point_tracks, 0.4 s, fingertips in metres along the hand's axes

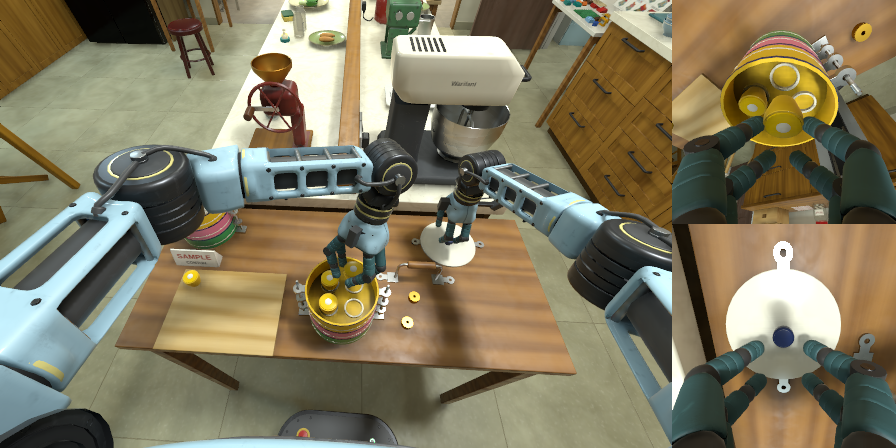R 297 19 765, 0 60 80, -5 80 -60, 36, tips 18 -26 131, 19 26 131, -19 26 131, -19 -26 131. L 25 92 545, -24 80 55, 79 49 -37, 32, tips 19 24 131, 19 -25 131, -19 -15 129, -19 13 129. Base. Head 4 53. Camera 683, 0 -60 -80
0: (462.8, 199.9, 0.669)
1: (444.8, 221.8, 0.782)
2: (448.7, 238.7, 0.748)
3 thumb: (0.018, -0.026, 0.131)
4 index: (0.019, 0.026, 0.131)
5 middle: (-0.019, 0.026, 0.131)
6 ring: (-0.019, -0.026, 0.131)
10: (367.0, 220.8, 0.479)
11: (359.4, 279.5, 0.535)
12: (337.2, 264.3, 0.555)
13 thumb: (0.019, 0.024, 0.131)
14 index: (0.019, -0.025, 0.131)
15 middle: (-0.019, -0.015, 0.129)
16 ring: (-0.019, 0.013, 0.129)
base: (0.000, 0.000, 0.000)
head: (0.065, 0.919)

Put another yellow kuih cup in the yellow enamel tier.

0: (462.5, 199.9, 0.669)
1: (444.7, 221.8, 0.782)
2: (448.6, 238.7, 0.748)
10: (369.6, 219.5, 0.484)
11: (359.1, 275.3, 0.544)
12: (343.2, 264.6, 0.558)
13 thumb: (0.019, 0.017, 0.129)
14 index: (0.019, -0.013, 0.128)
15 middle: (-0.019, -0.015, 0.128)
16 ring: (-0.019, 0.014, 0.128)
head: (0.064, 0.918)
